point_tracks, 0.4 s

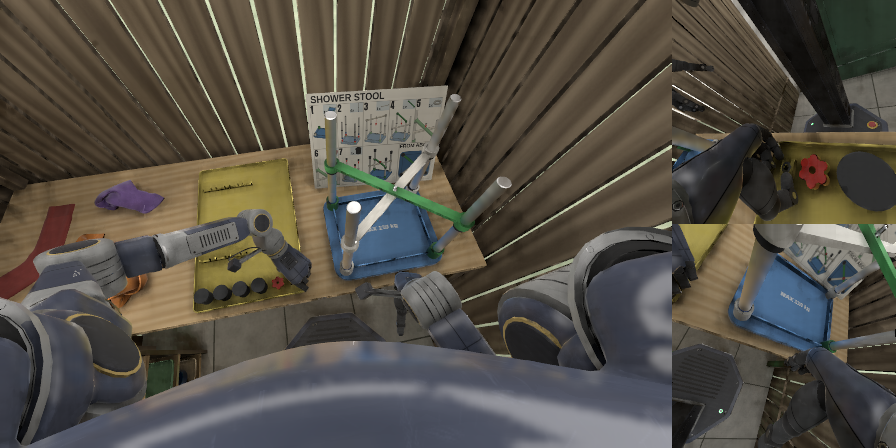R 153 198 614, 3 76 65, 16 -65 75, 96, tips 15 -12 123, 21 106 124, 4 106 125, -13 107 122, -28 104 102. L -120 165 762, 0 44 90, -75 -59 29, 10, tips 18 -29 106, 18 -64 107, 6 -43 74, -10 -40 66, -22 -39 60. Base. Head -6 64. Camera 1566, 0 -44 -90
0: (406.7, 274.2, 0.536)
1: (399.6, 328.8, 0.571)
2: (398.4, 285.7, 0.658)
3: (0.015, -0.012, 0.123)
4: (0.021, 0.106, 0.124)
5: (0.004, 0.106, 0.125)
6: (-0.013, 0.107, 0.122)
7: (-0.028, 0.104, 0.102)
10: (287.9, 267.0, 0.655)
11: (291.2, 275.3, 0.767)
12: (298.3, 281.8, 0.758)
13: (0.018, -0.029, 0.106)
14: (0.018, -0.064, 0.107)
15: (0.006, -0.043, 0.074)
16: (-0.010, -0.040, 0.066)
17: (-0.022, -0.039, 0.060)
base: (0.000, 0.000, 0.000)
head: (-0.108, 1.116)

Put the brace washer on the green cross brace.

0: (406.8, 274.3, 0.536)
1: (399.6, 328.9, 0.571)
2: (398.4, 285.8, 0.658)
10: (288.4, 267.6, 0.658)
11: (291.6, 275.9, 0.770)
12: (298.1, 282.0, 0.762)
13: (0.018, -0.032, 0.107)
14: (0.018, -0.062, 0.108)
17: (-0.021, -0.039, 0.060)
head: (-0.106, 1.114)
